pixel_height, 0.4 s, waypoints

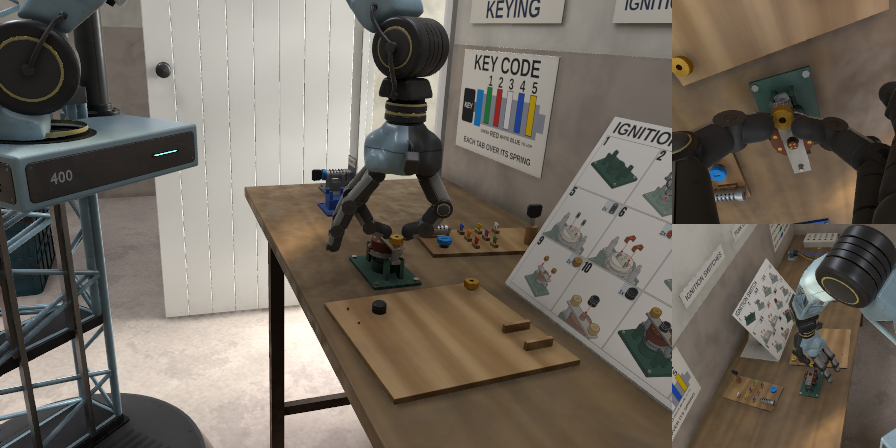R 101 297 804, -1 100 1, -100 -1 4, 14, tips 0 -21 159, 30 95 176, 0 16 161, -30 94 176. Camera 376, 1 33 94, 100 -3 0

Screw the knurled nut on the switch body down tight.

R395235078500460500505t500497500i500501500m500504500r500501500
